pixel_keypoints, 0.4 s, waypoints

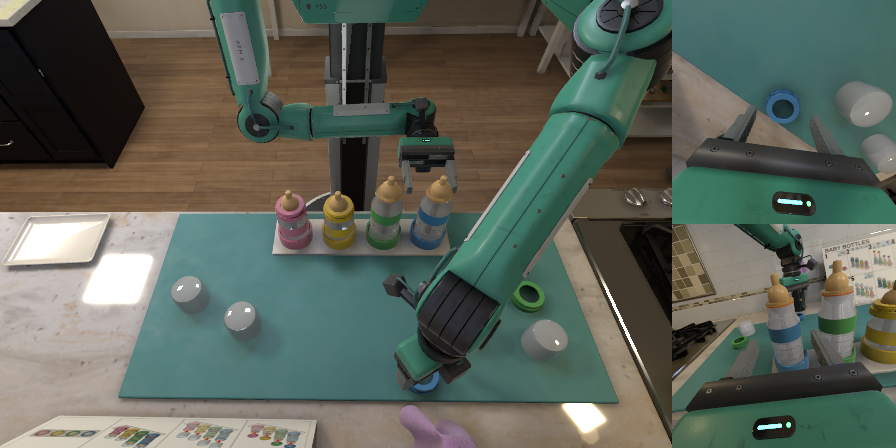R 192 -76 751, -1 82 -57, -100 1 3, 77. L 143 225 587, 3 61 80, 87 -40 27, 79. Base. Camera 668, -2 -60 -80

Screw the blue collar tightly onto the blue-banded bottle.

R588403467621470465571469464 L598686553607699544559744546 B500500500
